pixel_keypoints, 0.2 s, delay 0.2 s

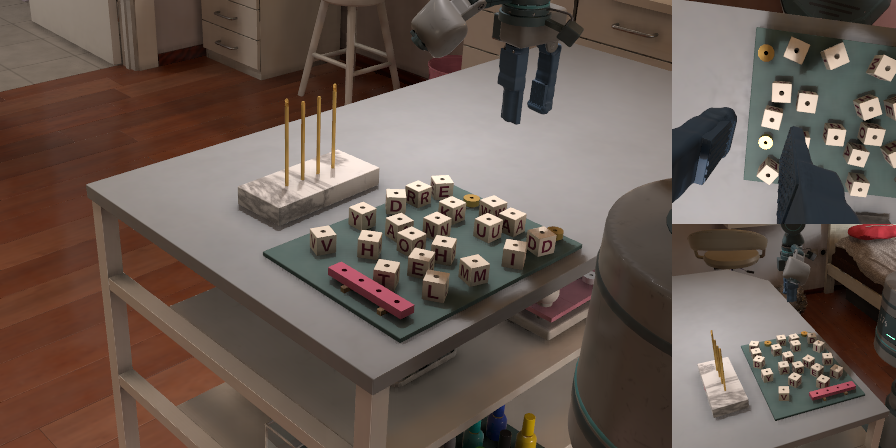R 253 -158 1334, -1 88 47, -85 24 -47, 38. Base. Camera 679, 2 -88 -47

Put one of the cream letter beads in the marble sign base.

R618241488626360487595369491 B500500500
